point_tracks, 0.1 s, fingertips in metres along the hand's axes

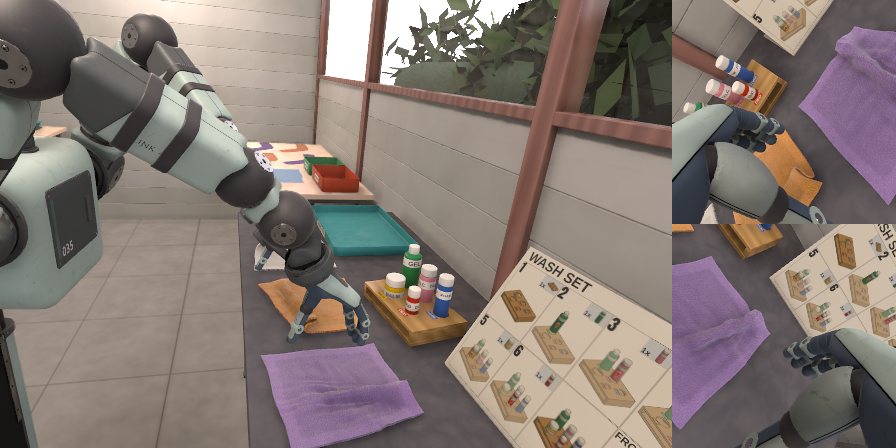R -17 161 611, -21 94 28, 88 6 47, 81, tips 12 -10 103, 18 89 104, 4 89 105, -11 90 102. L -99 84 809, -23 92 31, -94 -12 -32, 81, tips 13 10 103, 18 -89 104, 3 -89 105, -11 -90 102. Base. Camera 578, 8 -94 -34
0: (340.9, 258.2, 0.578)
1: (291.2, 335.5, 0.588)
2: (353.0, 331.1, 0.635)
3 thumb: (0.012, -0.010, 0.103)
4 index: (0.018, 0.089, 0.104)
5 middle: (0.004, 0.089, 0.105)
6 ring: (-0.011, 0.090, 0.102)
10: (296.4, 208.7, 0.772)
11: (258.1, 264.3, 0.793)
12: (309.0, 269.0, 0.825)
13 thumb: (0.013, 0.010, 0.103)
14 index: (0.018, -0.089, 0.104)
15 middle: (0.003, -0.089, 0.105)
16 ring: (-0.011, -0.090, 0.102)
base: (0.000, 0.000, 0.000)

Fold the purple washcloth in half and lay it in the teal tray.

0: (343.6, 267.8, 0.587)
1: (297.2, 344.0, 0.599)
2: (355.2, 338.1, 0.644)
3 thumb: (0.012, -0.002, 0.104)
4 index: (0.018, 0.085, 0.105)
5 middle: (0.004, 0.085, 0.105)
6 ring: (-0.011, 0.085, 0.102)
10: (300.1, 217.1, 0.778)
11: (263.1, 272.4, 0.800)
12: (312.9, 276.2, 0.831)
13 thumb: (0.013, 0.006, 0.104)
14 index: (0.018, -0.082, 0.105)
15 middle: (0.003, -0.085, 0.105)
16 ring: (-0.011, -0.085, 0.102)
